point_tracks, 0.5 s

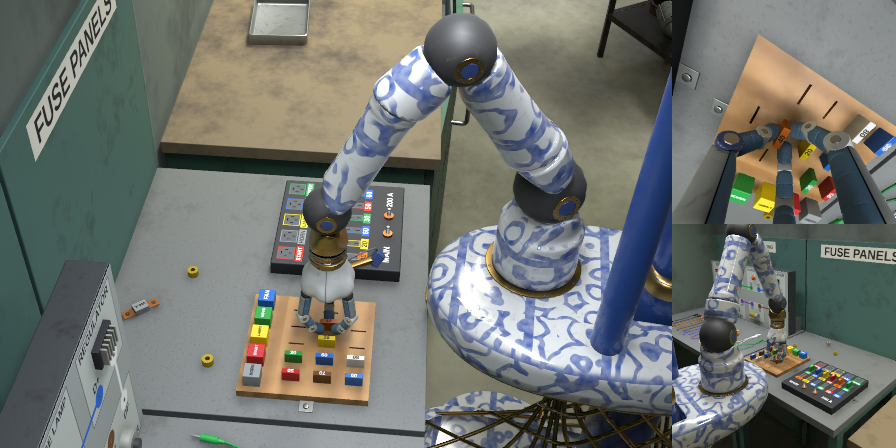R -13 166 1561, 0 75 67, -8 66 -74, 15, tips 0 -15 147, 13 8 147, -13 9 147. Base. Camera 1212, 1 -74 -68
0: (326.8, 271.1, 1.481)
1: (328.1, 314.1, 1.574)
2: (326.4, 329.4, 1.548)
3: (0.000, -0.015, 0.147)
4: (0.013, 0.008, 0.147)
5: (-0.013, 0.009, 0.147)
base: (0.000, 0.000, 0.000)

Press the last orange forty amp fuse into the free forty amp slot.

0: (326.8, 267.3, 1.475)
1: (328.7, 305.3, 1.577)
2: (325.7, 331.6, 1.533)
3: (0.000, 0.023, 0.118)
4: (-0.027, -0.017, 0.106)
5: (0.027, -0.016, 0.106)
